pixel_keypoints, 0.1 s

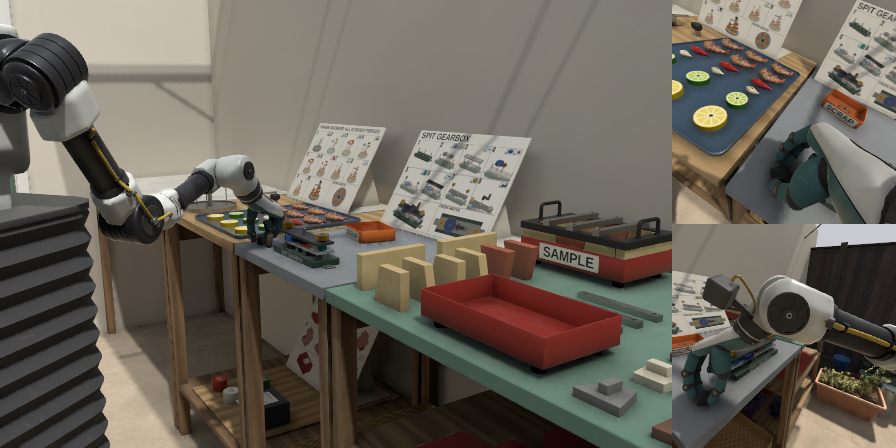R -191 31 1661, -18 88 43, 79 -14 60, 24, tips 15 27 124, 24 67 125, 7 66 125, -10 40 66, -21 39 59. Base. Camera 386, -1 -98 -20

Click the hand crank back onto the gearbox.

R431454500419518503430516498t500507500i500494500m500495500r500500500l500500500 B500500500
